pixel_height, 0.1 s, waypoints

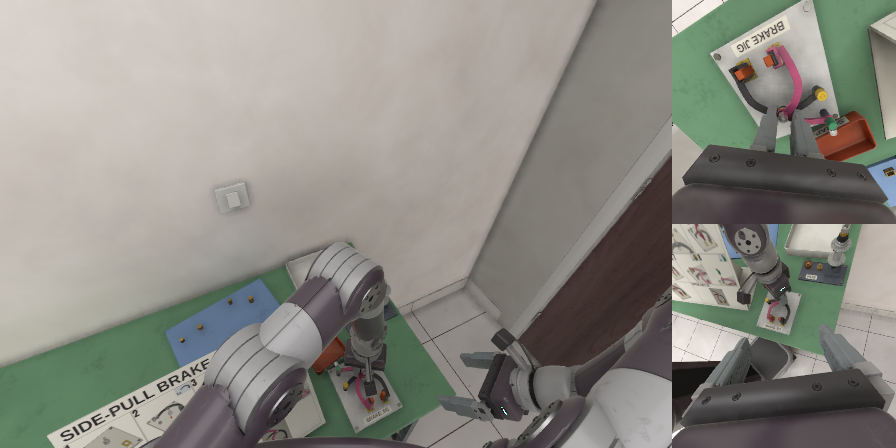R 236 654 239, -55 75 36, 62 8 78, 94. L 70 860 340, 1 100 1, -99 1 15, 22. Base. Camera 909, 0 70 72, 100 0 0

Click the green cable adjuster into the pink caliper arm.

R458380255500500500500 L362370047500500500478 B500500500
